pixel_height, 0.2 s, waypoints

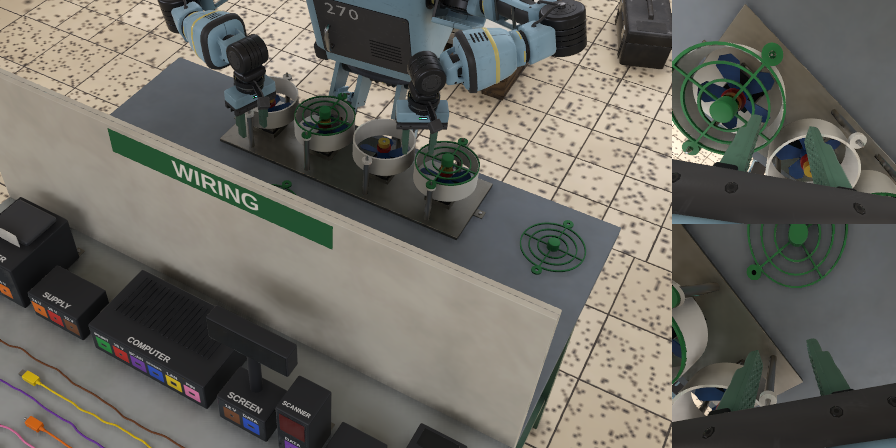R -182 1301 1538, 0 100 1, -78 0 -63, 48. L 201 1273 1436, 0 100 0, -100 0 -1, 48. Base. Camera 1445, 1 73 69, 100 -1 0

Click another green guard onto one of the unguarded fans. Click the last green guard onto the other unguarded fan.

R257145123499491499500 L440155168499519499500 B500500500
